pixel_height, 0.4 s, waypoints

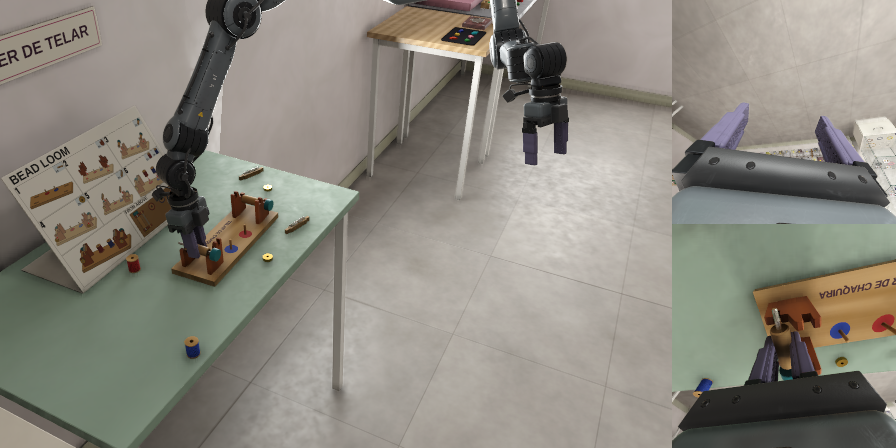R -318 880 1165, 13 99 -6, 40 0 92, 21. L 489 651 1238, 14 96 -24, 81 3 58, 94. Base. Camera 952, 1 57 82, 100 -1 0

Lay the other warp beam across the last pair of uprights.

R196250065499500496479 L545153301 B500500500
